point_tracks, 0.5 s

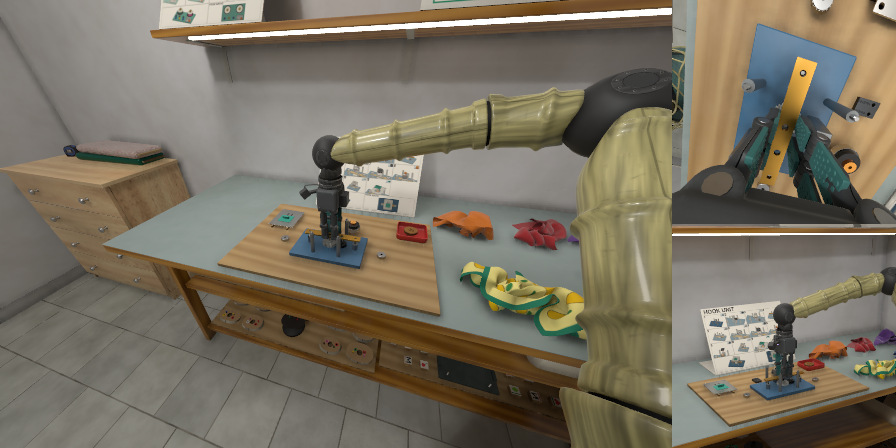R -13 21 679, 1 85 53, 28 -51 81, 22. Base. Head -7 32. Camera 465, 0 -84 -54
0: (329.7, 193.6, 0.616)
1: (328.5, 233.7, 0.662)
2: (332.6, 226.3, 0.696)
base: (0.000, 0.000, 0.000)
head: (-0.123, 0.566)

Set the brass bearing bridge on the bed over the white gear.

0: (329.9, 197.1, 0.621)
1: (329.2, 235.7, 0.672)
2: (332.3, 230.0, 0.698)
